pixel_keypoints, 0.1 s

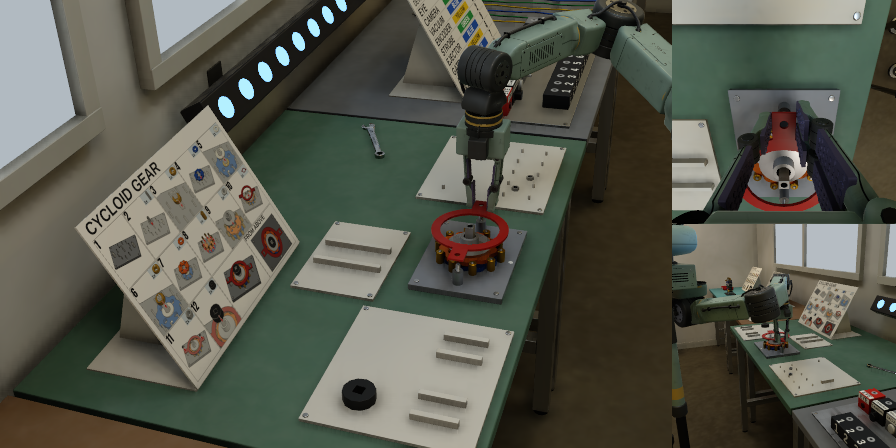R 261 -47 1669, 6 85 52, 93 14 -33, 25. Base. Camera 912, -6 -85 -52

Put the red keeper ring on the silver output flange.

R646375502634464501653467503 B500500500
